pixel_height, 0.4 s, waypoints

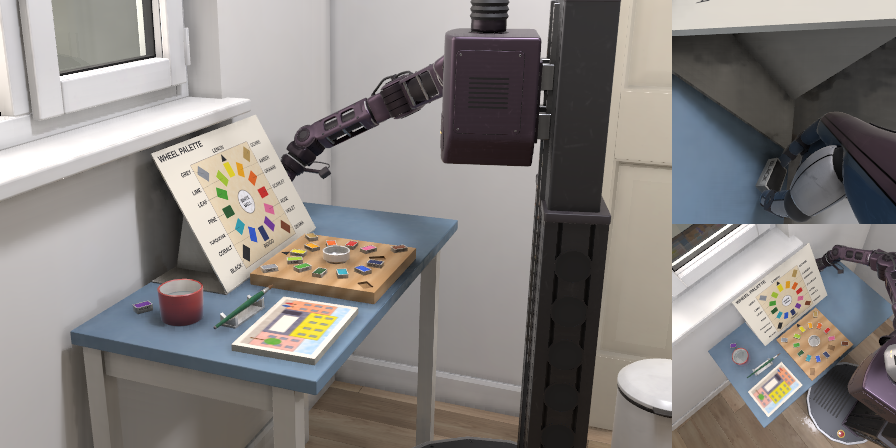R -165 606 1927, -23 95 23, -71 0 -71, 15, tips 12 20 104, 13 58 105, 6 37 58, -8 34 52, -18 33 47. Base. Camera 623, 0 31 95, 100 1 0

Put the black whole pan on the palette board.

R271210019500501500485t501512497i501489497m500500495r500500496l500501497 B500500500
